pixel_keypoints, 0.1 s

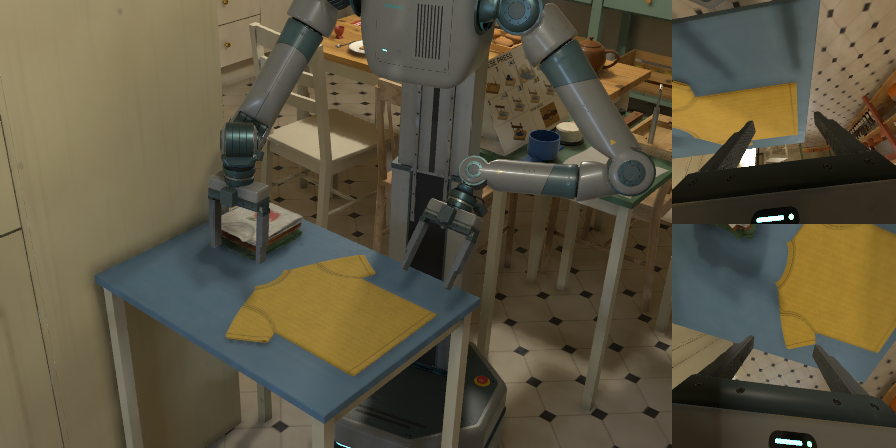R -215 55 1932, -6 89 46, 85 28 -44, 110. L 207 115 2002, -44 90 -4, 75 33 -57, 110. Base. Camera 1977, 1 -87 -49

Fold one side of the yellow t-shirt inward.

R430455522407515521449541520 L610507501610591502567562500 B500500500
